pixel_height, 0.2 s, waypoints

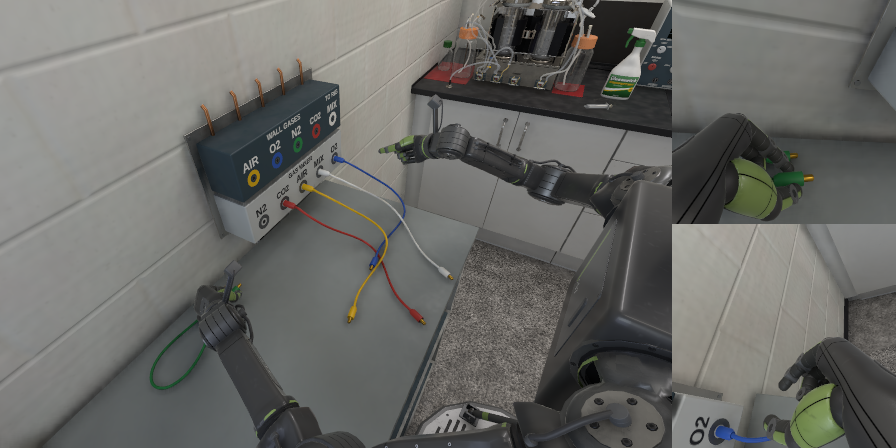R 123 501 880, -89 36 27, 40 37 84, 17, tips 15 25 124, 15 69 125, 6 44 74, -10 40 66, -21 39 60. L -275 658 508, 21 70 68, 95 1 -30, 4, tips 16 -33 125, 17 -58 126, 6 -45 63, -10 -43 56, -22 -42 51. Base. Camera 694, -3 66 75, 100 4 0

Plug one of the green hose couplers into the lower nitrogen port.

R385149193500500500499t500500500i500500500m500499500r500500500l500500500 L230290044500500500496t501483495i502517494m500500500r500500500l500500500 B500500500
